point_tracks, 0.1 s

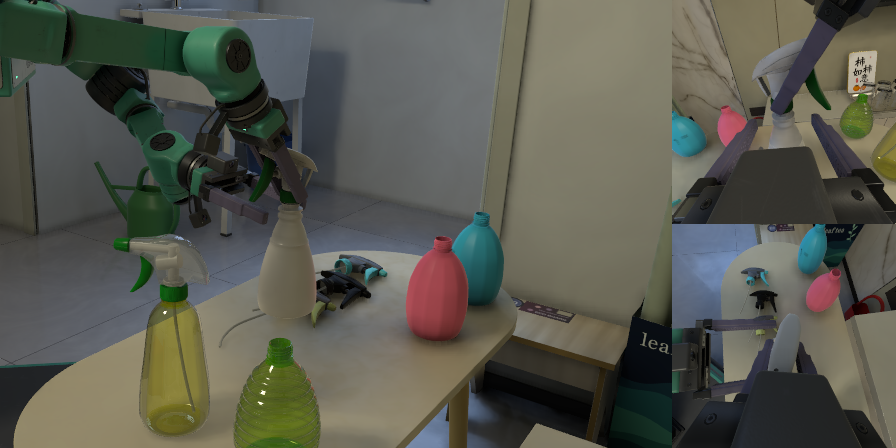R -66 -49 1073, 33 70 63, 71 26 -66, 30. L -82 -22 1096, 81 37 -45, -55 23 -80, 80. Camera 533, 6 -95 -31
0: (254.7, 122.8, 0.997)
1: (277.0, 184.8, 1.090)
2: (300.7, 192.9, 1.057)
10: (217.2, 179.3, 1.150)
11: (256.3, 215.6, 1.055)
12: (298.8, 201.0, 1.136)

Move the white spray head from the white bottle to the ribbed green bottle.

0: (254.5, 122.7, 0.997)
1: (283.8, 187.0, 1.080)
2: (293.2, 190.3, 1.067)
10: (228.2, 184.2, 1.141)
11: (268.5, 221.6, 1.047)
12: (310.5, 206.4, 1.127)
